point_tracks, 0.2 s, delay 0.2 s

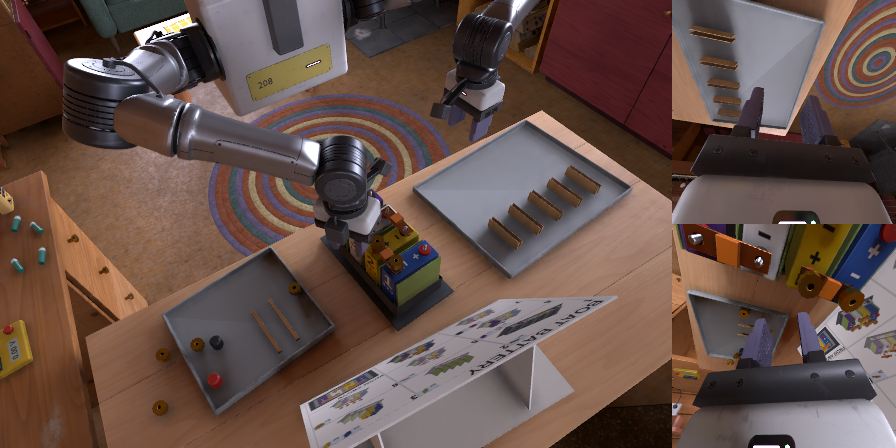R 26 29 767, 10 61 79, 89 29 -34, 33. L 254 -192 864, 9 61 79, -56 -62 55, 47. Base. Camera 799, -10 -61 -79
0: (343.8, 194.1, 0.673)
1: (336.0, 235.5, 0.776)
2: (364.1, 245.0, 0.758)
10: (476.2, 68.8, 0.769)
11: (454.4, 114.9, 0.882)
12: (479.4, 132.3, 0.845)
base: (0.000, 0.000, 0.000)

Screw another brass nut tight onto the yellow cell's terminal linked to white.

0: (297.6, 221.2, 0.681)
1: (293.6, 266.2, 0.776)
2: (323.9, 260.7, 0.776)
10: (476.2, 68.8, 0.769)
11: (454.5, 115.0, 0.882)
12: (479.4, 132.3, 0.845)
